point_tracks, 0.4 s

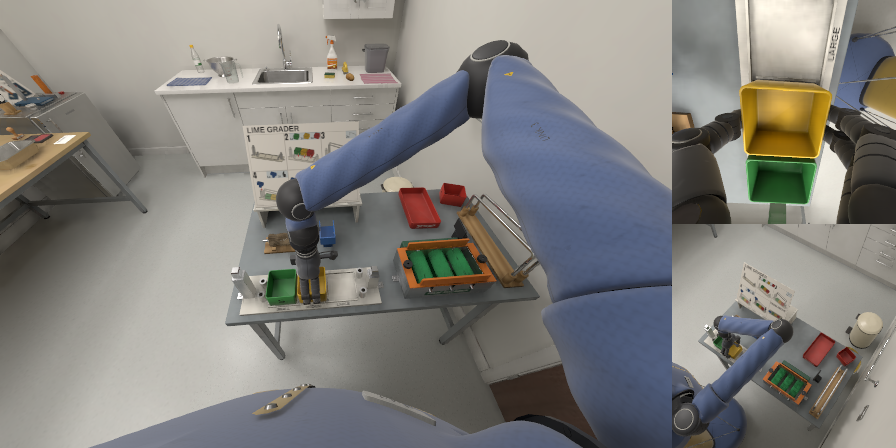R -80 192 744, 0 67 75, 8 74 -66, 95, tips 0 -59 177, 15 58 178, -15 58 178. Base. Head 6 48. Camera 745, 0 -67 -74
0: (307.7, 261.3, 0.655)
1: (310.8, 265.7, 0.782)
2: (311.2, 297.4, 0.706)
3: (0.000, -0.059, 0.177)
4: (0.015, 0.058, 0.178)
5: (-0.015, 0.058, 0.178)
base: (0.000, 0.000, 0.000)
head: (0.100, 0.830)

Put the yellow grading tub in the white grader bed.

0: (307.9, 260.9, 0.654)
1: (311.0, 264.5, 0.784)
2: (311.4, 298.1, 0.703)
3: (0.000, -0.064, 0.177)
4: (0.015, 0.062, 0.178)
5: (-0.015, 0.062, 0.178)
head: (0.099, 0.829)
